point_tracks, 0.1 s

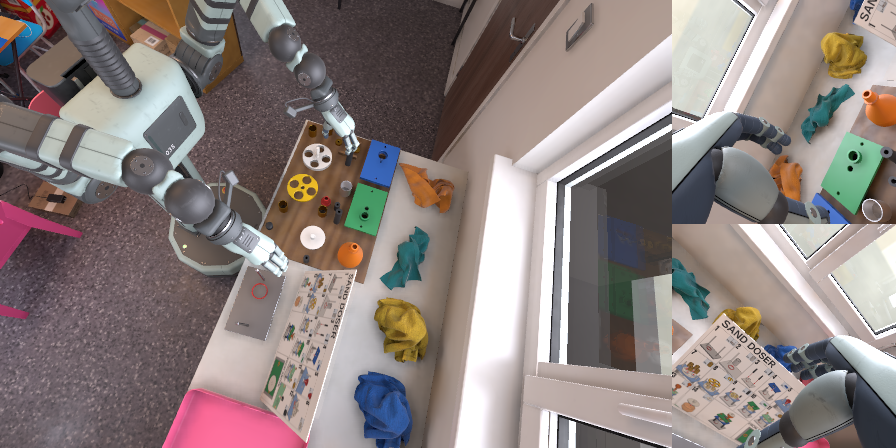R -151 60 630, -10 35 93, 89 46 -8, 81, tips 13 -10 103, 18 89 104, 3 90 105, -11 90 102. L 5 -220 822, -5 31 95, -81 -56 14, 64, tips 13 -1 104, 20 -77 105, 5 -78 105, -9 -34 56. Base. Camera 1829, 10 -35 -93
0: (253.6, 233.7, 0.518)
1: (241.5, 240.6, 0.633)
2: (283.6, 263.1, 0.626)
3: (0.013, -0.010, 0.103)
4: (0.018, 0.089, 0.104)
5: (0.003, 0.090, 0.105)
6: (-0.011, 0.090, 0.102)
10: (339.7, 112.7, 0.708)
11: (324.3, 133.6, 0.828)
12: (349.6, 149.9, 0.816)
13: (0.013, -0.001, 0.104)
14: (0.020, -0.077, 0.105)
15: (0.005, -0.078, 0.105)
16: (-0.009, -0.034, 0.056)
base: (0.000, 0.000, 0.000)

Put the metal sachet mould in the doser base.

0: (253.5, 233.7, 0.518)
1: (241.5, 240.6, 0.633)
2: (283.6, 263.1, 0.626)
10: (340.4, 125.0, 0.760)
11: (328.4, 142.1, 0.881)
12: (349.7, 158.3, 0.867)
13: (0.013, -0.002, 0.104)
14: (0.021, -0.077, 0.105)
15: (0.005, -0.077, 0.105)
16: (-0.009, -0.034, 0.055)
